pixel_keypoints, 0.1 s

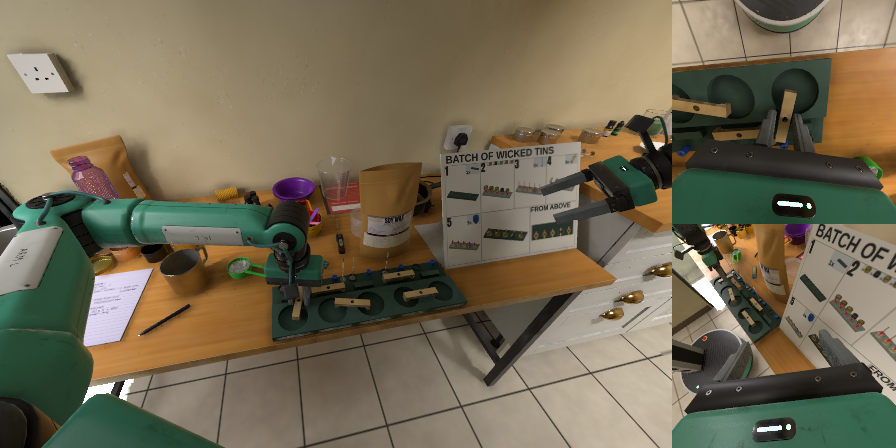R 449 -44 529, -72 34 60, 35 -58 74, 100. L -84 169 584, 0 79 62, -100 -4 5, 24. Base. Head 18 38. Camera 526, 0 -79 -62

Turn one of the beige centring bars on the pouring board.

R799427501 L457555499458609498467611500 B500500500 E499500
